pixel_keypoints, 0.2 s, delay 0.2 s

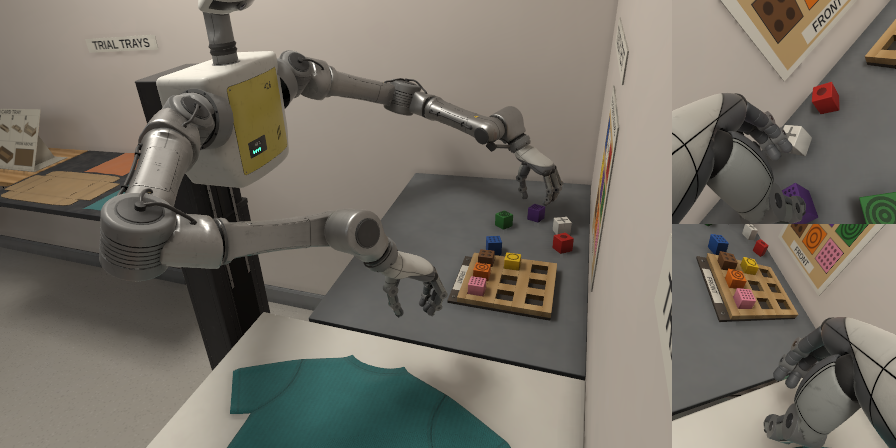R 149 162 977, 9 87 48, 96 -21 20, 38, tips 14 24 134, 25 78 136, 7 78 136, -11 79 131. L 573 -76 1425, 12 89 45, -69 -24 68, 49, tips 13 -18 134, 25 -84 135, 7 -84 135, -11 -84 131. Base. Camera 1528, -11 -88 -47

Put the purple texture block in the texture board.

R573544500t500500500i499500500m500501500r500500500 L700409527686461528711471524t500500500i500500500m500500500 B500500500
